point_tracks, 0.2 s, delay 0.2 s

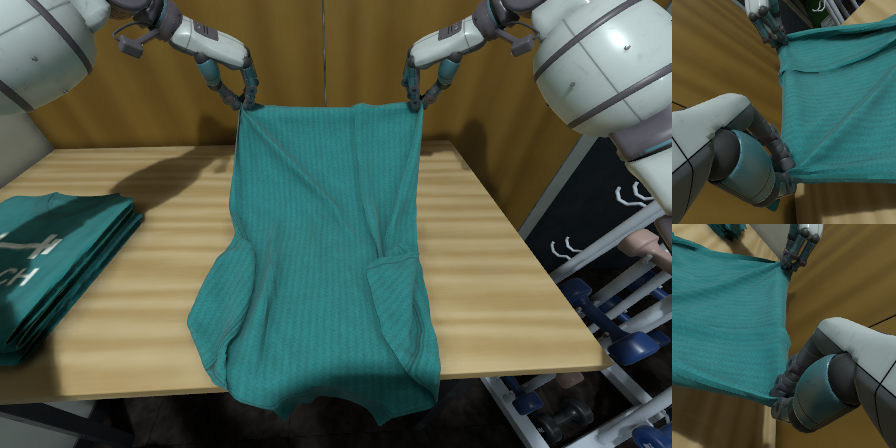R 189 -281 620, -1 44 90, -96 -24 11, 0, tips 21 46 154, 32 63 155, 6 60 155. L -216 -275 612, -1 44 90, -95 27 -14, 0, tips 22 -47 154, 30 -71 154, 6 -65 156. Base. Head -3 44. Camera 431, 0 -72 -70
0: (436.4, 45.4, 0.513)
1: (422.7, 100.3, 0.619)
2: (413.9, 98.6, 0.621)
3: (0.021, 0.046, 0.154)
4: (0.032, 0.063, 0.155)
5: (0.006, 0.060, 0.155)
10: (218.4, 45.7, 0.504)
11: (234.2, 101.2, 0.611)
12: (243.1, 99.4, 0.613)
13: (0.022, -0.047, 0.154)
14: (0.030, -0.071, 0.154)
15: (0.006, -0.065, 0.156)
base: (0.000, 0.000, 0.000)
head: (-0.052, 0.770)

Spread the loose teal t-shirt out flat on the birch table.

0: (443.9, 34.6, 0.488)
1: (427.7, 90.8, 0.599)
2: (418.5, 88.9, 0.601)
3: (0.023, 0.065, 0.147)
4: (0.029, 0.048, 0.149)
5: (0.006, 0.055, 0.152)
10: (212.2, 33.4, 0.473)
11: (230.5, 91.2, 0.583)
12: (239.8, 89.0, 0.586)
13: (0.023, -0.067, 0.147)
14: (0.030, -0.061, 0.151)
15: (0.006, -0.056, 0.152)
